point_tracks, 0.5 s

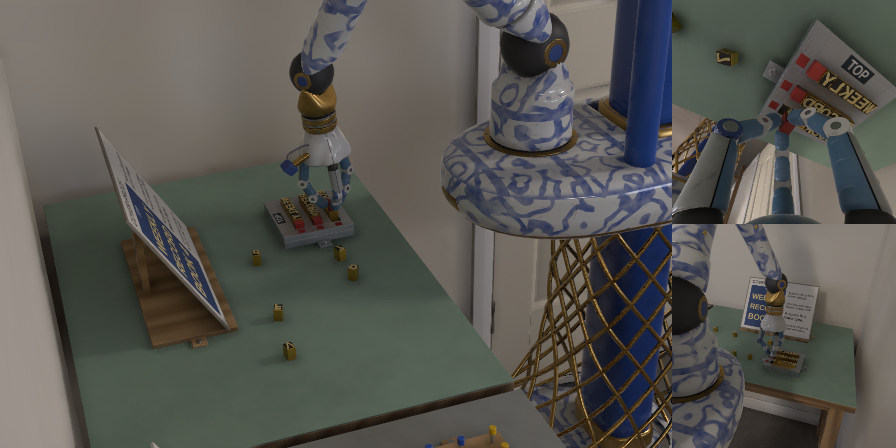R -6 -42 1936, 13 83 54, -33 -48 81, 13, tips 0 -13 145, 15 5 146, -14 5 146. Base. Camera 990, -5 -87 -50
0: (321.9, 140.4, 1.871)
1: (334.5, 203.5, 1.923)
2: (328.4, 195.0, 1.950)
3: (0.000, -0.013, 0.145)
4: (0.015, 0.005, 0.146)
5: (-0.014, 0.005, 0.146)
base: (0.000, 0.000, 0.000)

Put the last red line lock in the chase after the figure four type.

0: (324.1, 142.6, 1.868)
1: (336.0, 204.0, 1.925)
2: (332.4, 198.7, 1.942)
3: (0.000, -0.012, 0.145)
4: (0.009, 0.005, 0.144)
5: (-0.009, 0.005, 0.144)
